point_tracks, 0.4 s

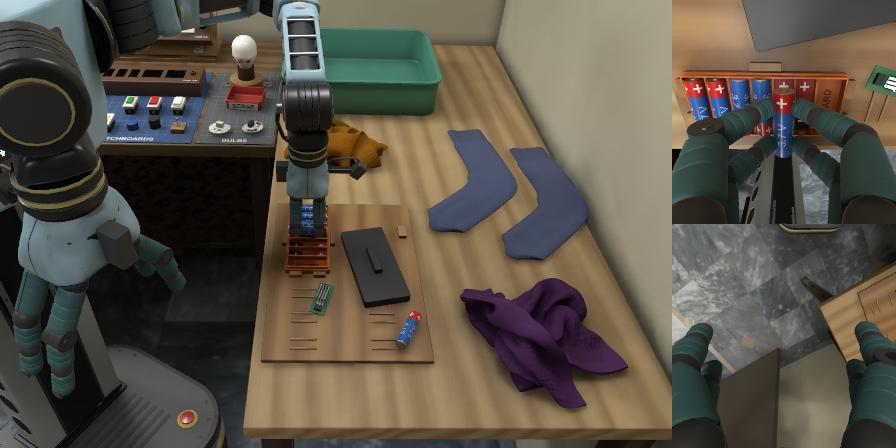R -200 82 506, -3 76 65, 50 -55 67, 112, tips 19 -66 131, 19 66 131, -19 66 131, -19 -66 131. L -47 0 965, -3 76 65, 1 65 -76, 11, tips 19 13 130, 19 -14 131, -19 -14 131, -19 13 131. Base. Camera 691, 3 -76 -65
0: (70.6, 210.7, 0.428)
1: (44.9, 370.2, 0.462)
2: (159.7, 270.4, 0.550)
3: (0.019, -0.066, 0.131)
4: (0.019, 0.066, 0.131)
5: (-0.019, 0.066, 0.131)
6: (-0.019, -0.066, 0.131)
10: (306.9, 164.2, 0.887)
11: (306.7, 229.1, 0.954)
12: (307.2, 217.3, 0.977)
13: (0.019, 0.013, 0.130)
14: (0.019, -0.014, 0.131)
15: (-0.019, -0.014, 0.131)
16: (-0.019, 0.013, 0.131)
base: (0.000, 0.000, 0.000)

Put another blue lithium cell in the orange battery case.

0: (70.3, 210.5, 0.428)
1: (44.7, 369.9, 0.462)
2: (159.5, 270.2, 0.550)
10: (306.6, 173.7, 0.899)
11: (307.0, 235.1, 0.970)
12: (307.4, 227.3, 0.985)
13: (0.019, 0.004, 0.126)
14: (0.019, 0.002, 0.124)
15: (-0.019, 0.002, 0.124)
16: (-0.019, -0.002, 0.124)
